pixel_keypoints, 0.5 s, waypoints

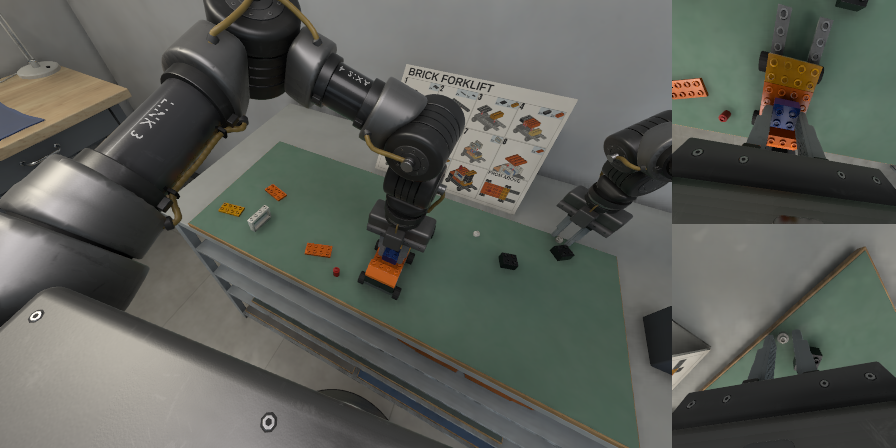R 563 30 672, 0 62 78, 54 66 -53, 23. L 117 61 571, 0 62 79, 89 36 -29, 30. Base. Head 19 52. Camera 584, 0 -62 -78

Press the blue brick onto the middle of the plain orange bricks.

R762467501717508501734526501 L565485496559543504550538489
